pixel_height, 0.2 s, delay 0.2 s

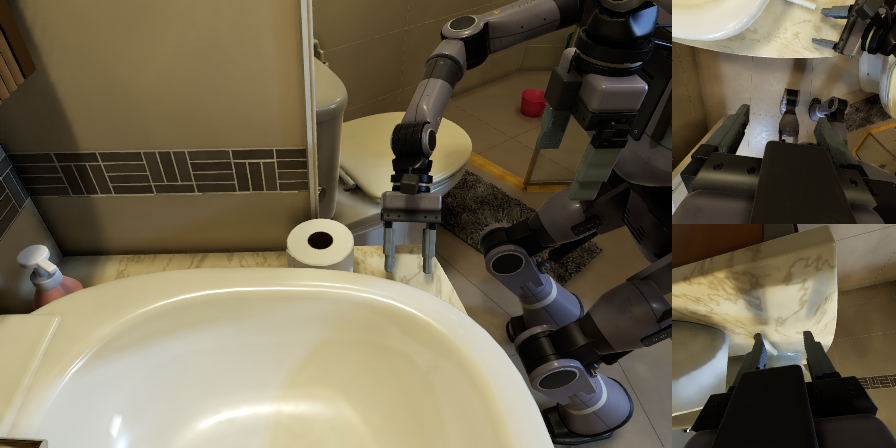R 121 590 540, -4 76 -65, 100 3 -2, 54. L 276 330 469, 0 100 0, -3 0 100, 94. Camera 630, 0 68 74, 100 0 0

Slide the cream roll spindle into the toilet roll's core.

R396279038494500510484
